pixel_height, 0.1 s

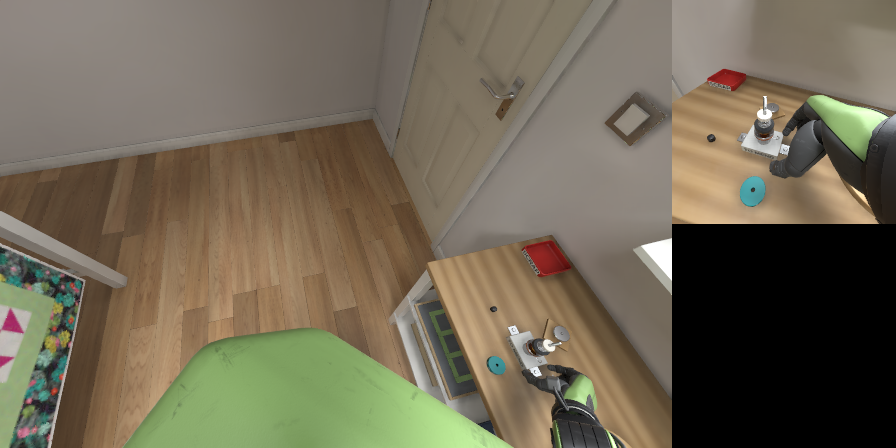R 466 706 30, -7 91 41, 98 0 18, 30, tips 15 16 124, 15 78 125, 6 44 74, -10 40 66. Base. Camera 789, 0 86 51, 100 0 0

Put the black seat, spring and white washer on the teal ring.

R551357098509511501499t501501500i500500500m500500500r500500499 B500500500
